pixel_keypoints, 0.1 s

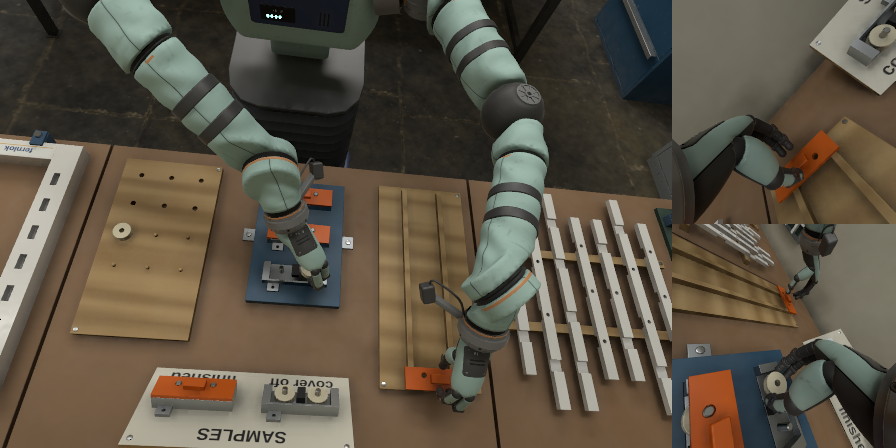R -45 74 667, -10 43 90, 52 79 -32, 28, tips 12 19 104, 20 60 106, 6 59 105. L 167 237 606, -11 43 90, 4 -90 43, 25, tips 12 -21 105, 20 -58 105, 5 -59 105. Camera 677, 11 -43 -90

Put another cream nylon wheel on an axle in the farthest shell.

R476518485465539490482582485t501493500i500507500m500507500 L641717500t500500500i500500499m500500500
